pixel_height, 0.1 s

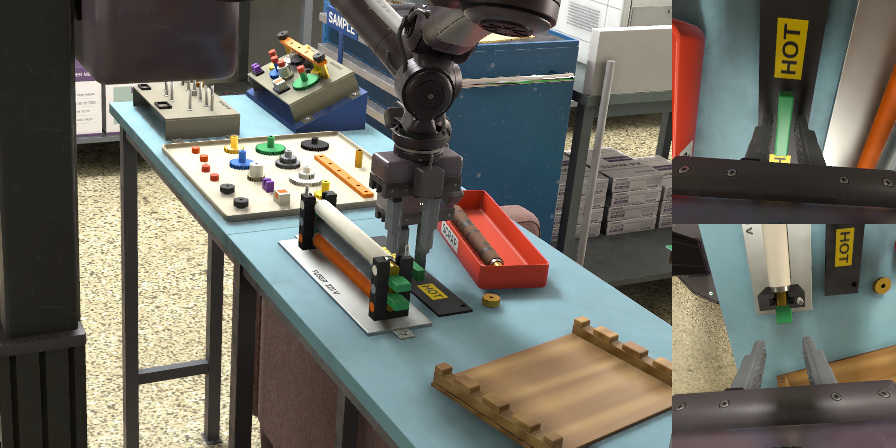R 132 568 1362, 0 100 0, 91 0 41, 39. L 155 686 1558, 0 100 0, -91 0 -41, 22. Base. Camera 706, 2 37 93, 100 -6 0

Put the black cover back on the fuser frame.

L409262019500500500484 B500500500
